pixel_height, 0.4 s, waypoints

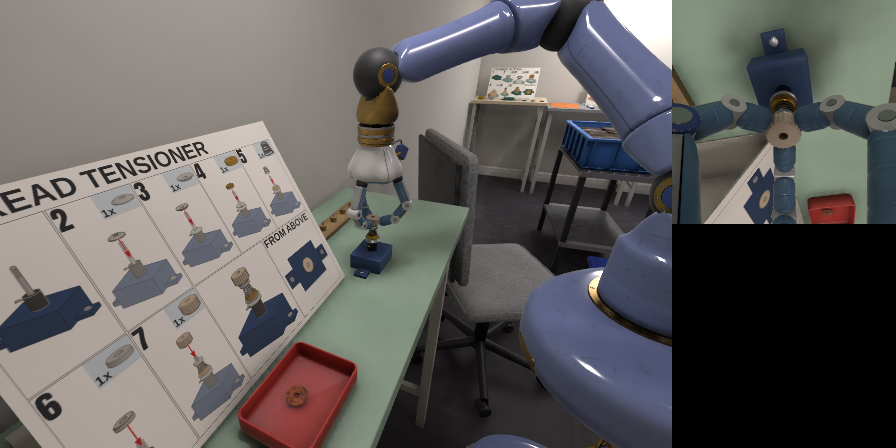R 64 275 560, 1 100 0, 37 0 -93, 20, tips 0 -19 132, 16 8 132, -16 10 132. Base. Camera 357, -1 44 90, 100 1 0

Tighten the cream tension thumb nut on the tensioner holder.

R372223083501599501486t500505498i493497496m506496496 B500500500
